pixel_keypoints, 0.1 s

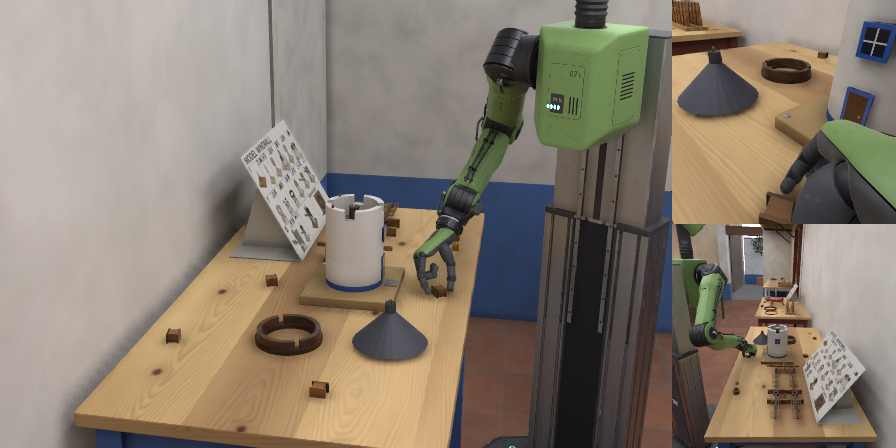R 235 144 2041, 16 98 -15, -95 11 -31, 24, tips 15 19 124, 15 74 125, 6 43 74, -10 40 66. Base. Camera 1643, 0 -94 -34

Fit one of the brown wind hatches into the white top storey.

R591516500608590499594593501t500506500i500495500m500500500r500499500
